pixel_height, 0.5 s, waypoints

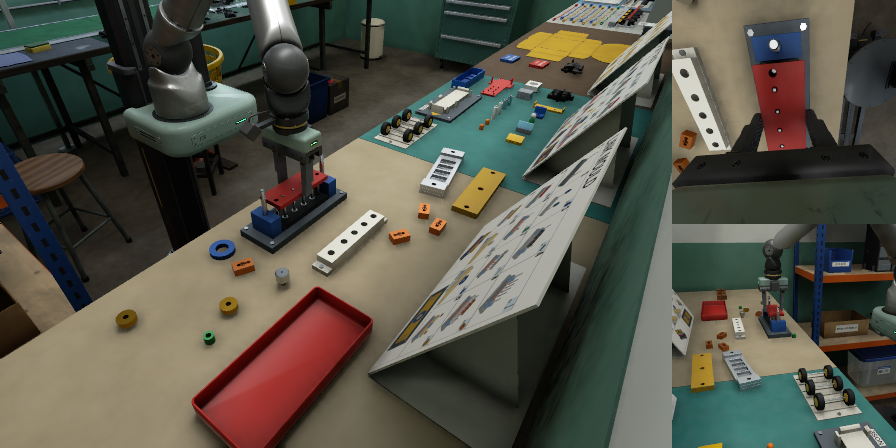R -82 433 671, 0 100 0, -78 0 62, 56. Camera 516, 0 63 78, 100 0 0

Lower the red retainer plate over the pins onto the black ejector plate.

R294187072500500500490
